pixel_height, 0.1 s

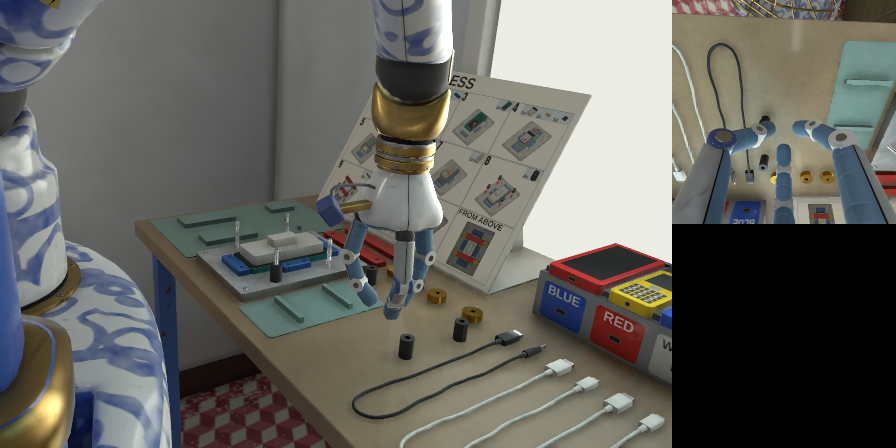R 76 301 587, -1 100 0, -11 0 99, 24, tips 0 -20 146, 17 9 147, -18 10 147. Base. Camera 359, 2 35 94, 100 -6 0

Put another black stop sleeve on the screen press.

R407317045499502499499t500500500i499500500m500500500
